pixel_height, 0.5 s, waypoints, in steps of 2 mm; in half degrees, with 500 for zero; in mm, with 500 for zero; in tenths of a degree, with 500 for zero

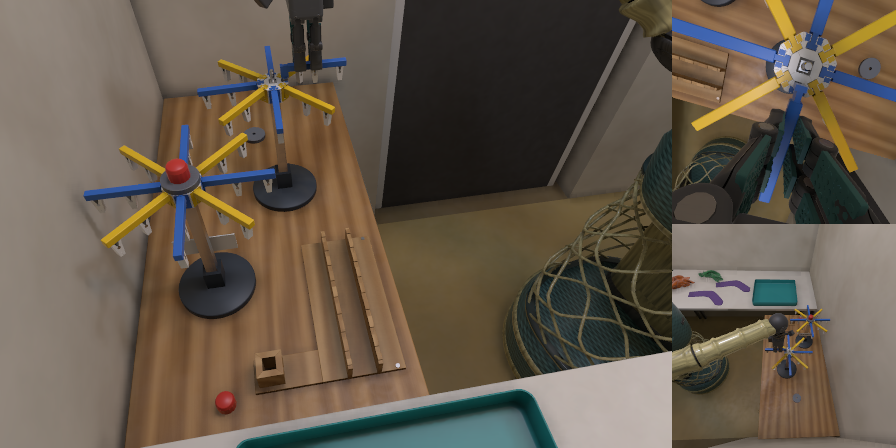R -53 446 781, 1 100 -1, -18 1 98, 11. Base. Camera 1497, 0 76 65, 100 0 0

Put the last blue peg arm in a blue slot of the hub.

R306060522500499501489 B500500501
